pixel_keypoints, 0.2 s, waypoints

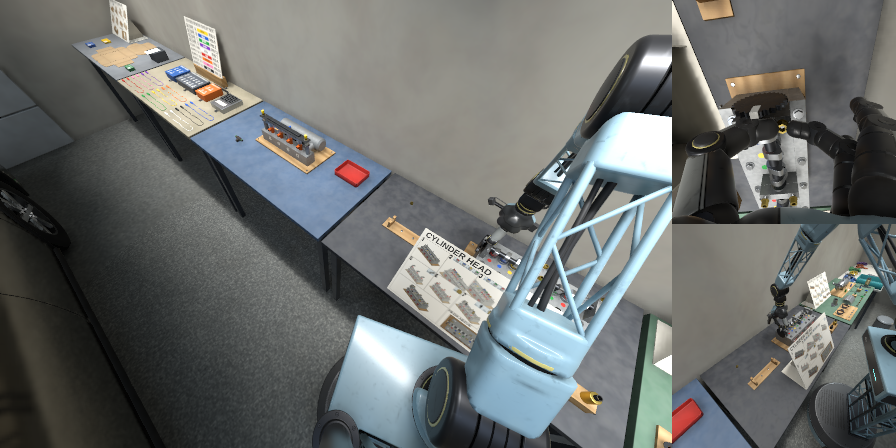R 608 52 919, 1 57 82, 78 -51 35, 9, tips 0 -19 157, 30 95 176, 0 13 160, -30 96 176. Base. Camera 939, 0 -57 -82

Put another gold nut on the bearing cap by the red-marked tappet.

R675492502655521504658517499t500504498i500500500m500493496r500500500 B500500500
